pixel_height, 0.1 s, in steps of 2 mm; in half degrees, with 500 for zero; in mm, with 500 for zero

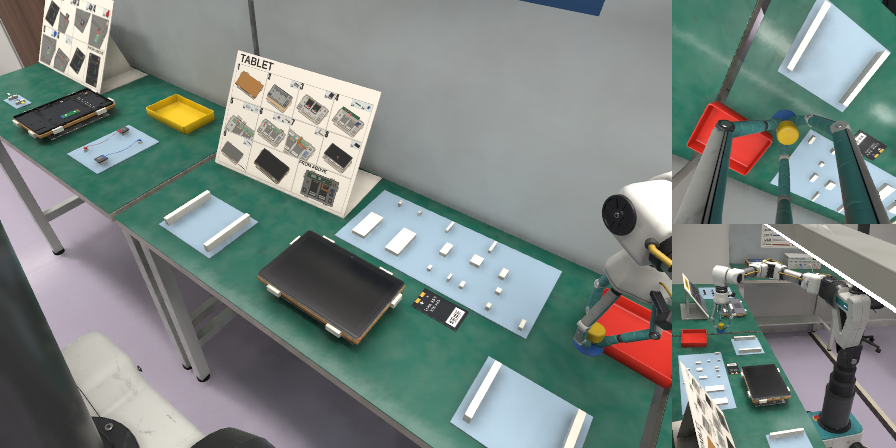R 414 629 405, -1 100 2, -80 -2 60, 7, tips 0 -7 197, 10 6 198, -9 6 198. Camera 1529, 0 68 73, 100 0 0

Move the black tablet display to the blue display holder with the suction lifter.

R548322454500500501561t500536481i450470466m550471465
